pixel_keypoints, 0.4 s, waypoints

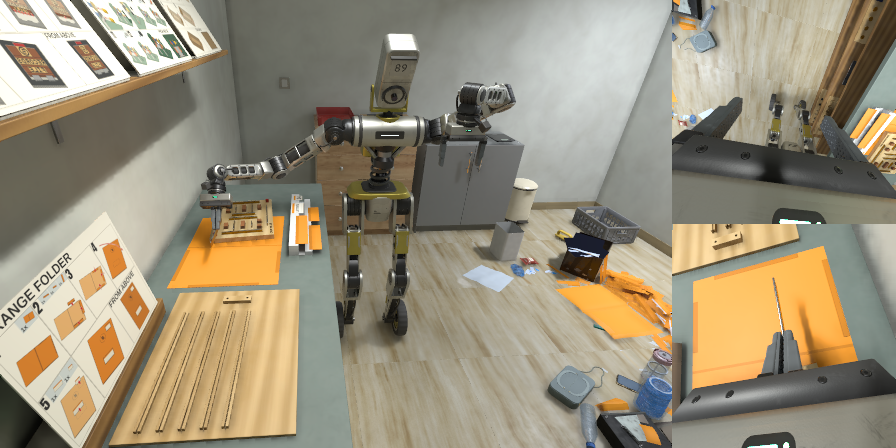R -447 9 1350, 5 98 -20, -100 3 -9, 3. L 398 -200 1167, -2 88 48, -100 2 -7, 110. Base. Camera 1603, 2 -88 -48

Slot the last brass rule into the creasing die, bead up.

R381433599383475601381475601 L629350500
